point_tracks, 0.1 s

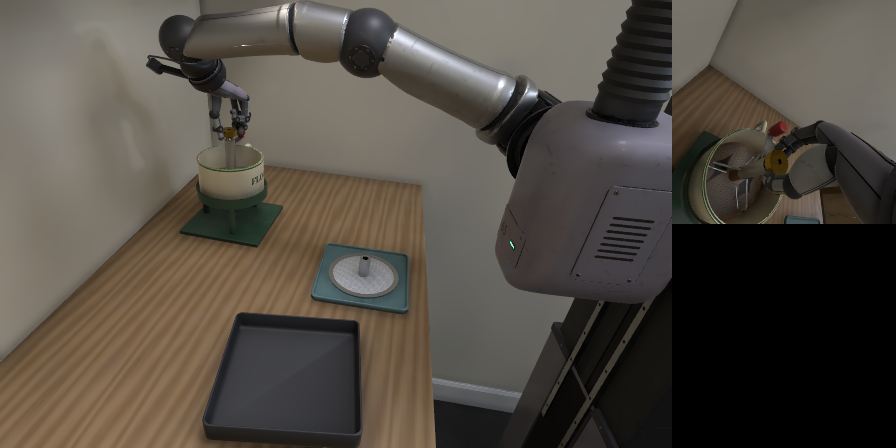R -209 -181 830, -7 85 52, 55 -40 73, 28, tips 13 18 104, 20 59 105, 5 59 105, -8 34 55. Base. Camera 1359, 7 -85 -52
0: (224.4, 66.5, 0.767)
1: (219.2, 133.5, 0.812)
2: (237.2, 127.5, 0.847)
3: (0.013, 0.018, 0.104)
4: (0.020, 0.059, 0.105)
5: (0.005, 0.059, 0.105)
6: (-0.008, 0.034, 0.055)
base: (0.000, 0.000, 0.000)

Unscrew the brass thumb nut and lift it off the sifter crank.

0: (224.0, 66.1, 0.766)
1: (220.4, 132.8, 0.813)
2: (235.5, 127.6, 0.844)
3: (0.013, 0.020, 0.104)
4: (0.020, 0.054, 0.105)
5: (0.005, 0.056, 0.105)
